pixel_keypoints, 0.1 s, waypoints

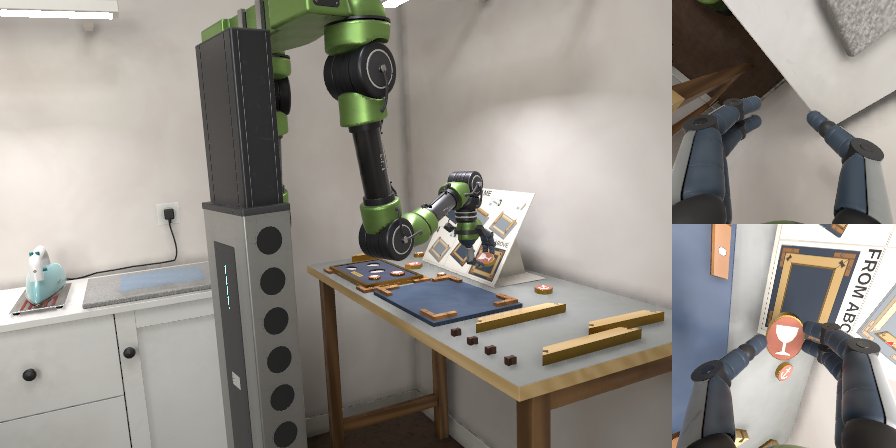R 430 95 1528, 51 68 53, 52 -73 44, 38, tips 0 -27 145, 12 28 147, -12 26 146. L -335 61 2003, 6 99 15, -92 0 38, 50, tips 0 34 145, 12 -33 147, -12 -33 147. Base. Camera 1292, -6 -99 -15

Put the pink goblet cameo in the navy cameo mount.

R612502524620551530630538519t500513496i500488497m500489497 L409476500403522501421522499t500500500i500500500m500500500 B500501501
